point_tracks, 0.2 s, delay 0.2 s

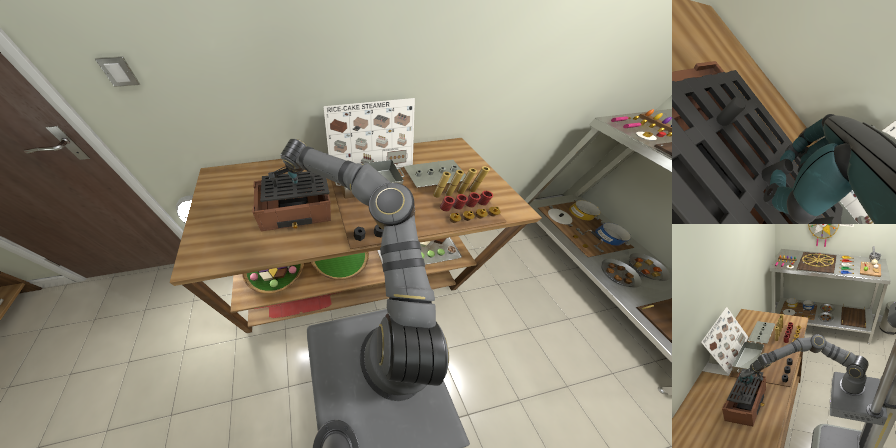R -152 -159 823, 1 59 81, -29 -77 57, 1, tips 15 30 91, 15 50 92, 5 38 53. Base. Camera 710, 0 -62 -79
0: (287.6, 152.1, 0.726)
1: (294.1, 181.7, 0.817)
2: (293.1, 177.9, 0.829)
3: (0.015, 0.030, 0.091)
4: (0.015, 0.050, 0.092)
5: (0.005, 0.038, 0.053)
base: (0.000, 0.000, 0.000)

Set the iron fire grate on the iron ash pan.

0: (281.2, 156.0, 0.729)
1: (288.5, 184.8, 0.821)
2: (287.5, 181.2, 0.832)
3: (0.017, 0.050, 0.078)
4: (0.020, 0.031, 0.077)
